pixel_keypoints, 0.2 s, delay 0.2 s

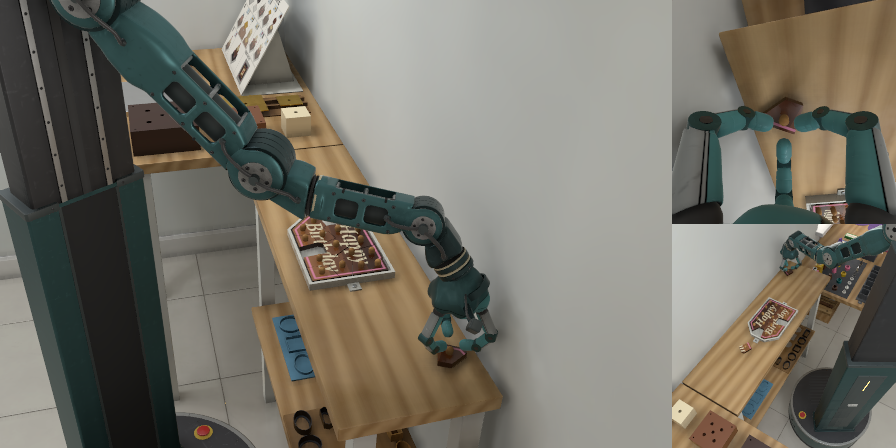R 194 205 1214, -3 84 54, -92 -24 32, 28, tips 0 -22 136, 19 11 136, -19 11 137. Base. Camera 856, 3 -84 -54

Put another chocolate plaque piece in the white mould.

R621603505621690507604681502t500511500i491495500m509495500 B500500500
